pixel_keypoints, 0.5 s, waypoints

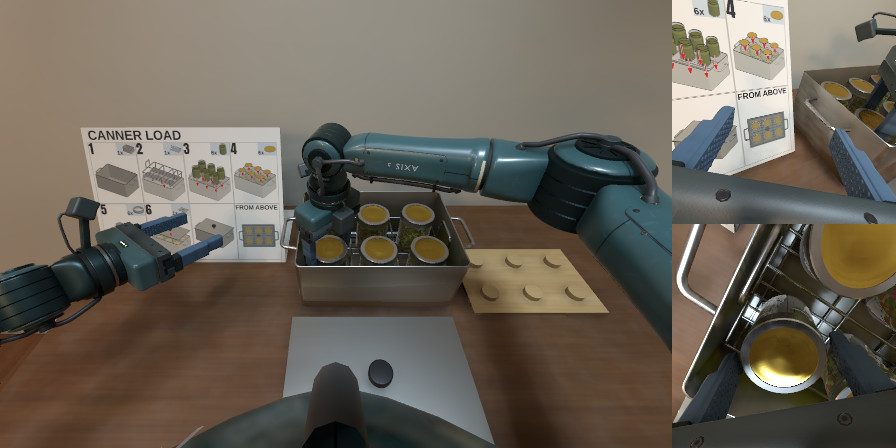R -13 48 544, -1 74 68, 71 -47 52, 80. L -239 11 482, 55 -35 76, 82 39 -42, 88. Base. Head 0 43. Camera 520, 0 -73 -68

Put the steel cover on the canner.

R497434394474539409516500411 B500500500 E501500
